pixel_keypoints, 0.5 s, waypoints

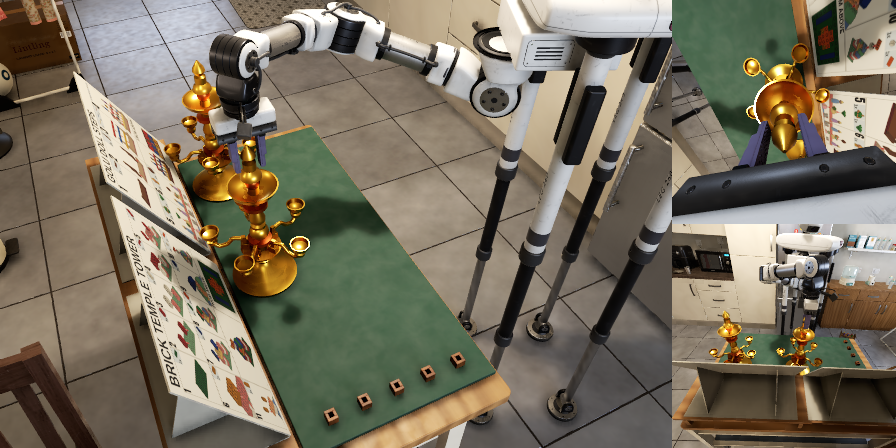R -167 -118 1137, 1 71 71, -91 29 -28, 39. Base. Camera 1058, -1 -71 -71

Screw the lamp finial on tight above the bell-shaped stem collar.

R405327500415392510409421489 B500500500
